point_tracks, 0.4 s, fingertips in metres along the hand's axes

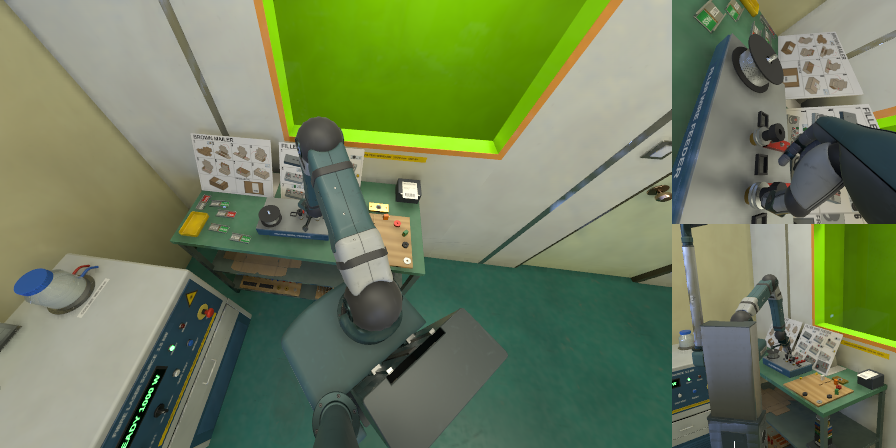R -114 -52 1040, 23 31 92, -71 -59 38, 24, tips 12 17 125, 15 70 125, 6 43 74. Base. Head -35 56. Camera 1797, 0 -56 -83
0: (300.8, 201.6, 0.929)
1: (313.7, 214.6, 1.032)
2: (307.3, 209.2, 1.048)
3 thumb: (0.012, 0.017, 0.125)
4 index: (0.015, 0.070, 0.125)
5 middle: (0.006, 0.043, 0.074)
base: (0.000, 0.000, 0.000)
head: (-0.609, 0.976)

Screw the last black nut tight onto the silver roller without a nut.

0: (305.0, 202.8, 0.930)
1: (317.9, 214.0, 1.034)
2: (312.5, 209.9, 1.047)
3 thumb: (0.017, 0.026, 0.124)
base: (0.000, 0.000, 0.002)
